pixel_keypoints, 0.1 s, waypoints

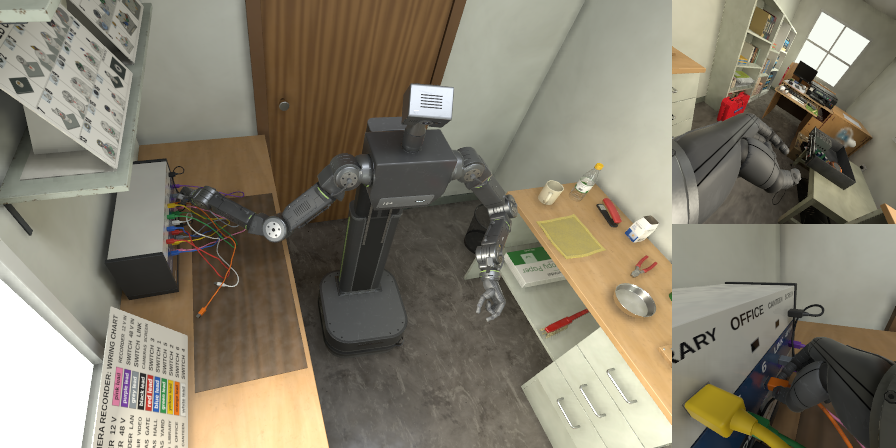R -624 -82 1524, -71 53 46, -24 -80 55, 1, tips 11 31 103, 13 51 105, 5 38 53, -9 36 47, -19 35 43. L 470 286 1226, -66 73 -20, -75 -60 28, 13, tips 13 -21 104, 13 -57 105, 5 -36 63, -8 -34 55, -18 -33 50. Base. Camera 1282, 8 -65 -76

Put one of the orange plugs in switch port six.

R356444498339472500339469496t506530484i507467482m500500500r501498500l500500500 L667590500640627501651640499i500500500m500499499r500500500l500500499 B500500501
